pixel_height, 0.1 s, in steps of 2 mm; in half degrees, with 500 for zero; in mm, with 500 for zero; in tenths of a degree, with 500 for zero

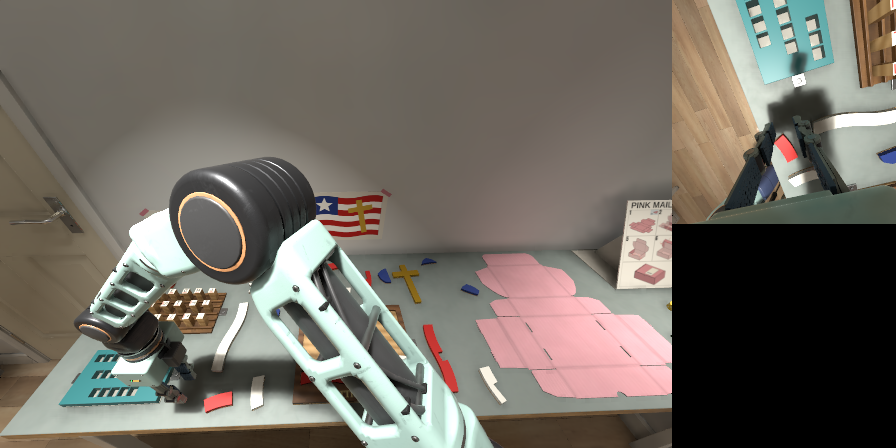R -344 623 226, 0 100 1, 0 -1 100, 33. Base. Camera 1491, 0 60 80, 100 0 0

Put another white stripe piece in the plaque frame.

R183383434500497500509
